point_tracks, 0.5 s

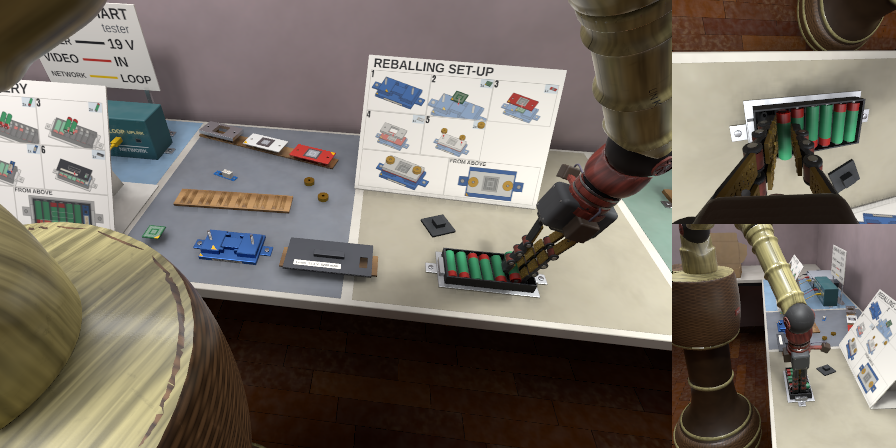R 335 76 699, -26 65 72, -96 -27 -10, 17. Base. Camera 569, 2 -73 -69
0: (561.0, 222.0, 0.613)
1: (525.5, 266.7, 0.701)
2: (507.4, 261.7, 0.697)
base: (0.000, 0.000, 0.000)

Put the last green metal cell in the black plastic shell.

0: (558.9, 223.0, 0.617)
1: (527.3, 268.5, 0.706)
2: (502.8, 261.6, 0.701)
